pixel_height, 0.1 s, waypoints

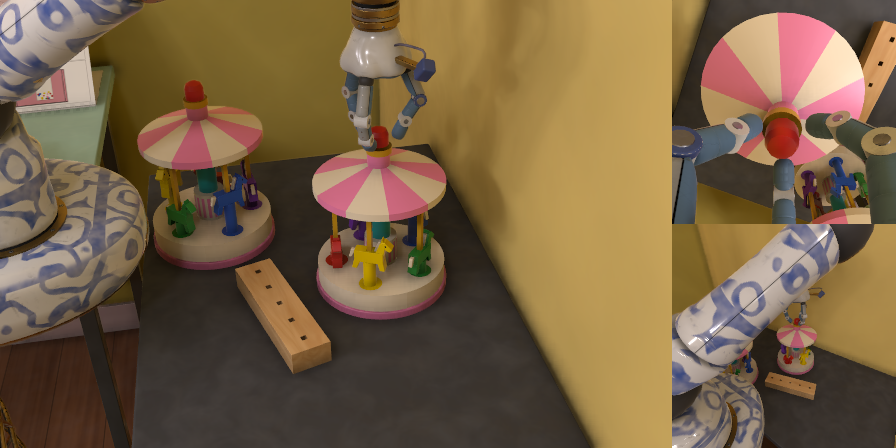R 32 514 1009, 0 100 0, -99 0 -15, 39, tips 0 -27 146, 24 14 146, -24 14 147. Base. Camera 759, -2 55 84, 100 4 0

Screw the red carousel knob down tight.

R376131244500430500488t500506500i494497500m507496499 B500500500
